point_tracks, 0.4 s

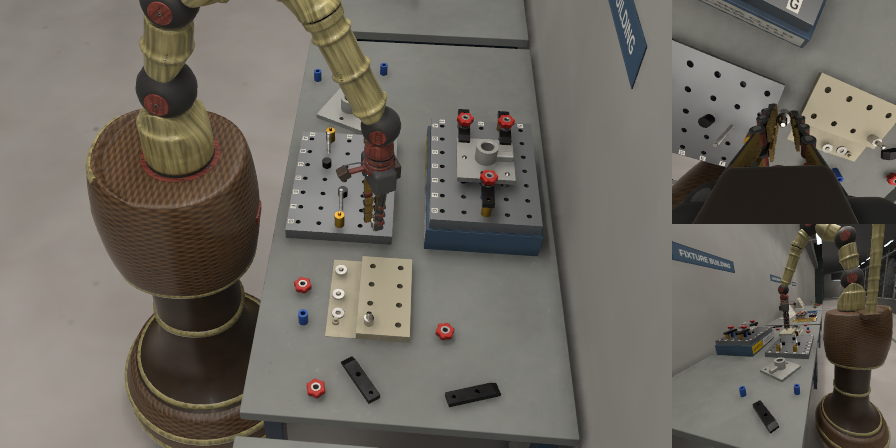R 92 -13 1790, 0 68 74, 33 70 -64, 20. Base. Camera 1427, 0 -67 -74
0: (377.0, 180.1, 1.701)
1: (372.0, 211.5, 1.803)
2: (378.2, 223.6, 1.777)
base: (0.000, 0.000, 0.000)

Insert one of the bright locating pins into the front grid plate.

0: (367.1, 149.7, 1.778)
1: (364.1, 182.1, 1.878)
2: (367.3, 191.2, 1.857)
